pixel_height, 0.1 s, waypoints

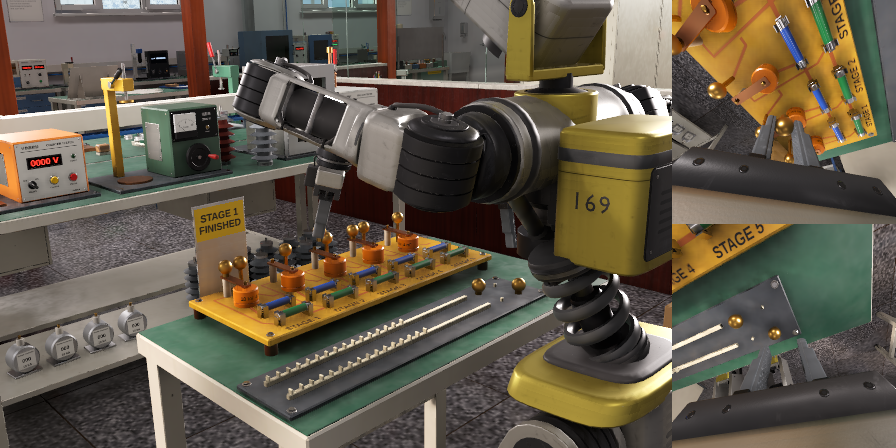R 331 385 1251, 10 98 -16, 85 0 53, 37. L -42 353 1250, -24 97 1, -6 0 -100, 23. Base. Camera 483, -1 27 96, 100 3 0

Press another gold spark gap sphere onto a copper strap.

R518259065496482496500 L275234117500420500477 B500500501
